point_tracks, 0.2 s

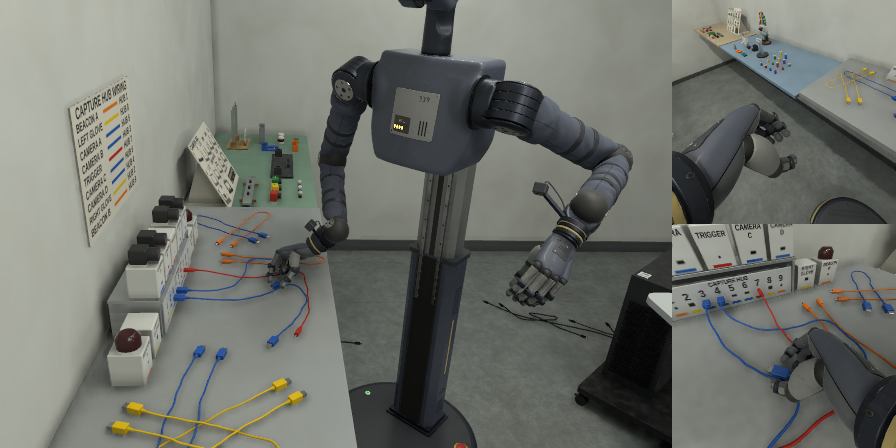R -167 161 1514, -40 91 -15, -82 -27 51, 17, tips 15 24 124, 15 70 125, 6 43 74, -10 40 66, -22 39 60. L 364 129 1090, -53 69 49, 33 -36 87, 30, tips 15 -24 124, 21 -69 125, 4 -69 125, -12 -70 122, -27 -72 109. Base. Camera 776, 5 -92 -40
0: (293.2, 241.3, 1.533)
1: (280.9, 282.0, 1.505)
2: (270.9, 277.8, 1.524)
3: (0.015, 0.024, 0.124)
4: (0.015, 0.070, 0.125)
5: (0.006, 0.043, 0.074)
6: (-0.010, 0.040, 0.066)
7: (-0.022, 0.039, 0.060)
10: (556.7, 247.0, 1.032)
11: (514.0, 280.9, 1.112)
12: (513.1, 292.2, 1.069)
13: (0.015, -0.024, 0.124)
14: (0.021, -0.069, 0.125)
15: (0.004, -0.069, 0.125)
16: (-0.012, -0.070, 0.122)
17: (-0.027, -0.072, 0.109)
base: (0.000, 0.000, 0.000)

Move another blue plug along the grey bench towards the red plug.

0: (293.1, 242.7, 1.534)
1: (280.9, 283.4, 1.507)
2: (271.0, 279.2, 1.526)
4: (0.015, 0.069, 0.125)
6: (-0.010, 0.040, 0.065)
7: (-0.021, 0.039, 0.060)
10: (556.7, 247.1, 1.032)
11: (513.9, 280.9, 1.112)
12: (513.0, 292.3, 1.069)
14: (0.021, -0.069, 0.126)
